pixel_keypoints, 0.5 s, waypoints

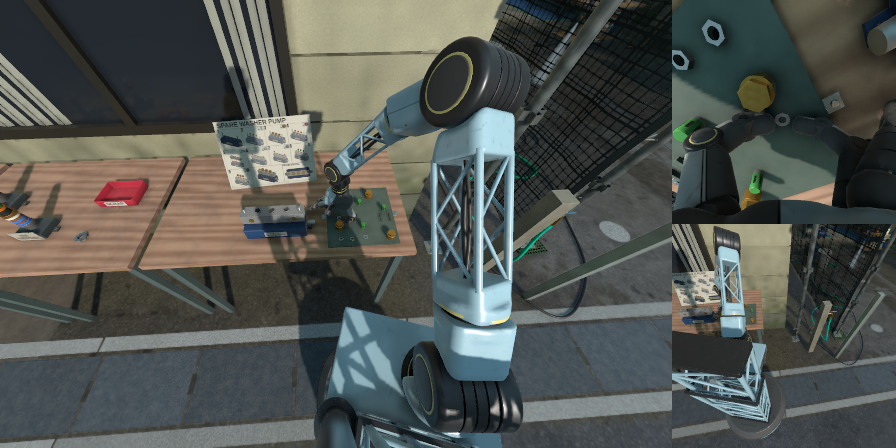R 12 -29 994, 0 58 81, -85 -43 31, 20, tips 0 -23 158, 30 125 157, 0 20 160, -30 123 158. Base. Camera 1626, 0 -57 -82

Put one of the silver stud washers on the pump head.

R502462501504491504500488498t500505500i500497503m500493500r500499500
